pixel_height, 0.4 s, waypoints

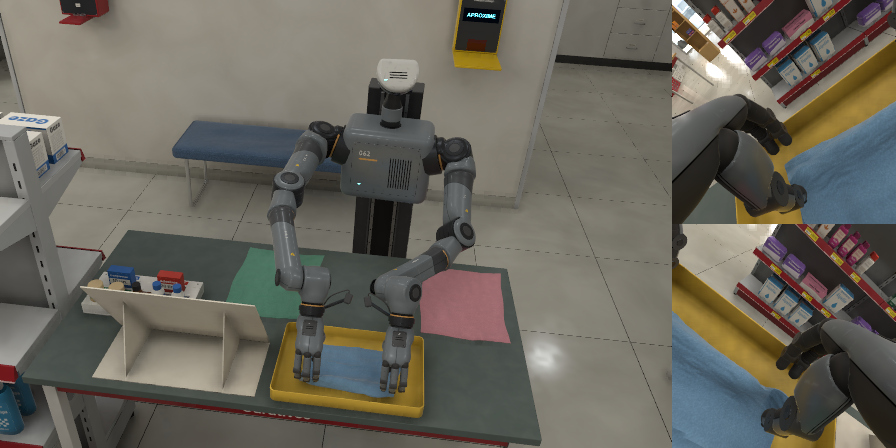R -6 1142 1077, 0 100 0, -11 0 -99, 47, tips 17 15 123, 26 78 124, 6 79 125, -15 78 121. L 181 1142 1052, -1 100 0, 11 0 99, 47, tips 17 -15 124, 26 -79 125, 6 -79 124, -15 -78 121. Base. Camera 1200, 2 55 84, 100 -4 0

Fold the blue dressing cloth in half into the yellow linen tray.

R312349097500500500501t500499500i500500500m500500500r500501501 L390359096500500500499t500499500i500500500m500501500r500500501 B500500500
